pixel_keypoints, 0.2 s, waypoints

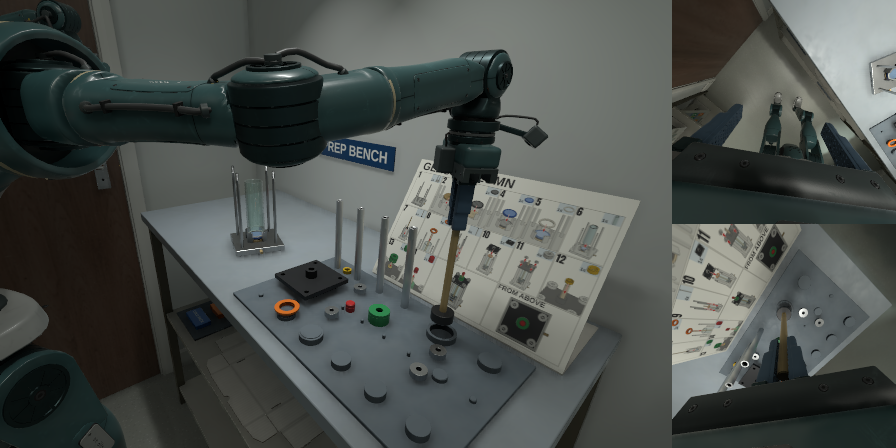R 190 -6 541, -3 93 36, 0 36 -93, 11. L -616 -260 835, -3 93 36, 97 12 -22, 110. Base. Camera 412, 3 -93 -36

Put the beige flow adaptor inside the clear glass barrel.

R604362519592475508596480528 L235257500 B500500500
